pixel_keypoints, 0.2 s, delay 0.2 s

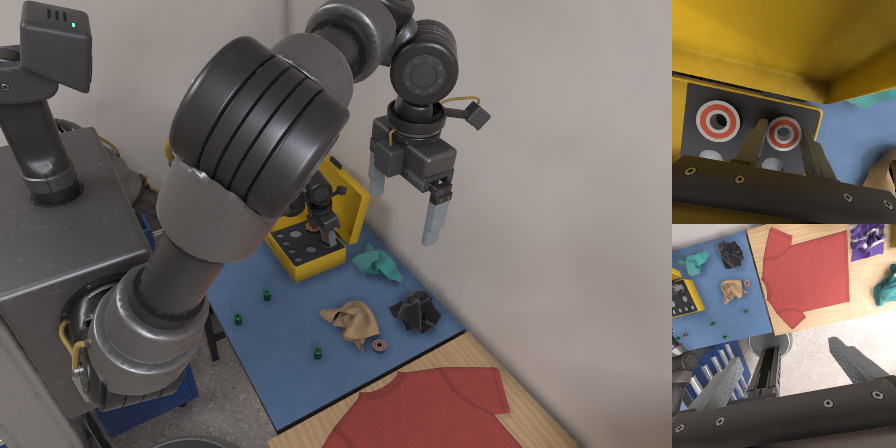R 90 -19 668, -3 76 65, 52 57 -64, 110. L -23 40 1471, 15 68 72, 51 57 -64, 41. Base. Camera 1072, 3 -76 -65

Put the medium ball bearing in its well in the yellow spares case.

R576363500 L485480503496529505487514501 B500500500
